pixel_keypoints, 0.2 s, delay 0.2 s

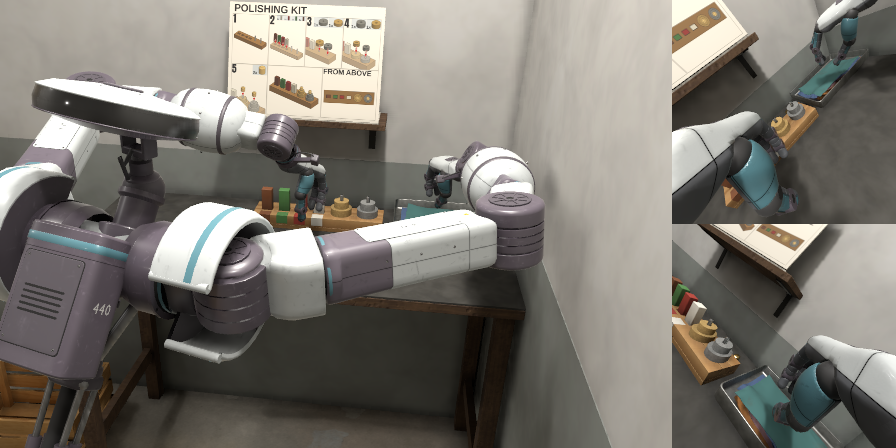R 273 -76 1729, -9 68 73, -26 -73 64, 25, tips 21 35 153, 30 80 155, 5 81 154. L -69 -39 1638, -3 90 43, -45 37 -81, 54, tips 21 -21 153, 30 -95 155, 6 -95 154. Base. Camera 1582, 3 -90 -43

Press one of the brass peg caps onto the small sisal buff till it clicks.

R608409500t500500500m501501500 L460430477453504479467490475t500500500i500500500m500500500 B500500500
